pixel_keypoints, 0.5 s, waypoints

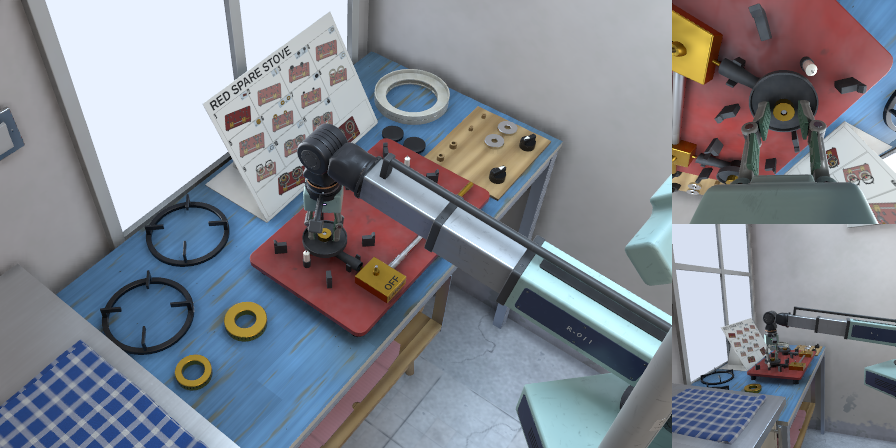R -23 15 1505, 0 66 75, -99 -7 7, 36. Base. Camera 1241, 0 -66 -75

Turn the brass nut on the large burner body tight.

R487449500492507503483512497 B500500500
